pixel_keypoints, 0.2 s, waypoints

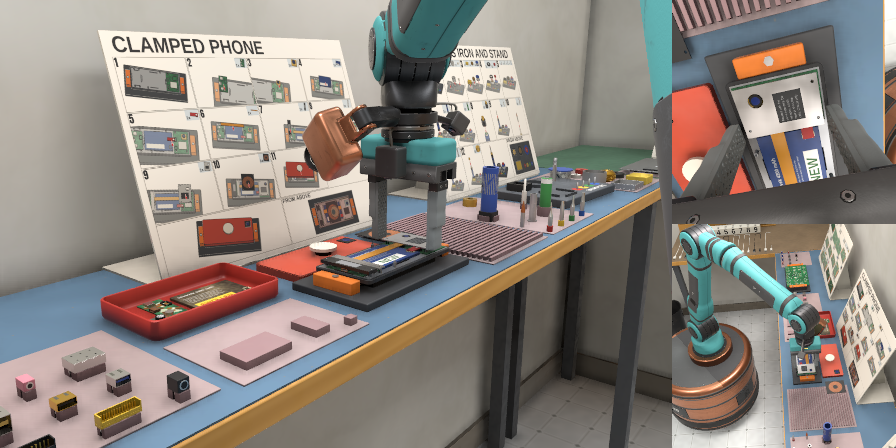R 87 12 792, 1 97 25, 76 15 -63, 71. Camera 248, -1 -97 -24

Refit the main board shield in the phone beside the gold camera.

R575362506543497505603514505
